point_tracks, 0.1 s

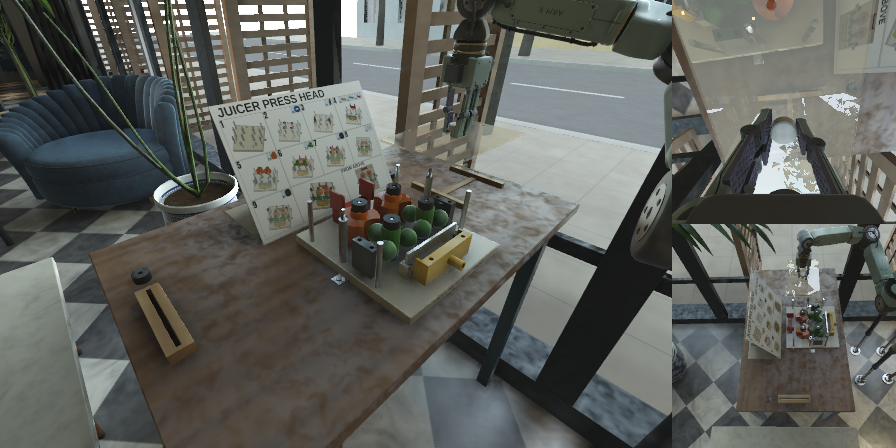R 278 -228 766, 2 84 55, -55 -45 70, 30. Base. Camera 422, -1 -84 -54
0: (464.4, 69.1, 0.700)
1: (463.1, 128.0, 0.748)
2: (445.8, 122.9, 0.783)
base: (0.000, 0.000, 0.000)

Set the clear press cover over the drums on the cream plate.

0: (454.6, 64.9, 0.661)
1: (452.4, 126.8, 0.712)
2: (437.6, 122.4, 0.741)
